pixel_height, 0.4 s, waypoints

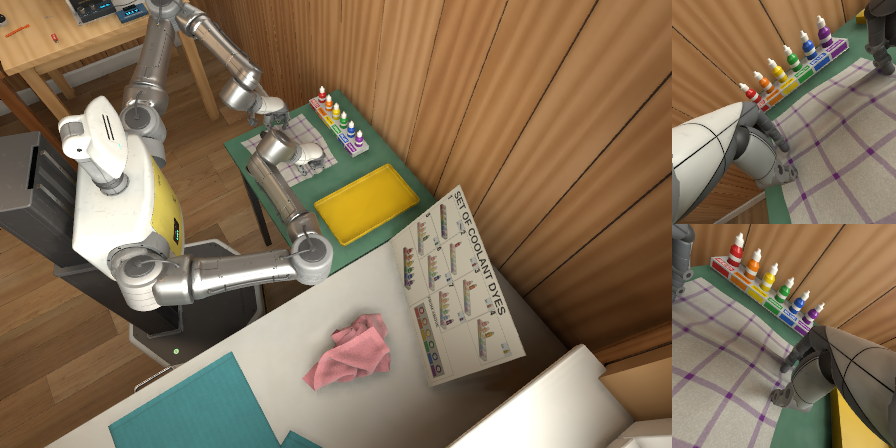R -84 1137 815, 1 100 0, 85 -1 53, 17, tips 15 27 135, 17 73 135, 7 47 80, -11 44 71. L -195 1137 983, 1 100 1, -85 2 -53, 15, tips 14 -26 135, 17 -67 135, 7 -47 80, -11 -43 71. Base. Camera 1154, 0 88 47, 100 0 0

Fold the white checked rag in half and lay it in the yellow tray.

R310168014500500500483t502526492i503477493m500500496r500500497 L279128013500500499486t502481496i502515496m500500495r500500495 B500500500
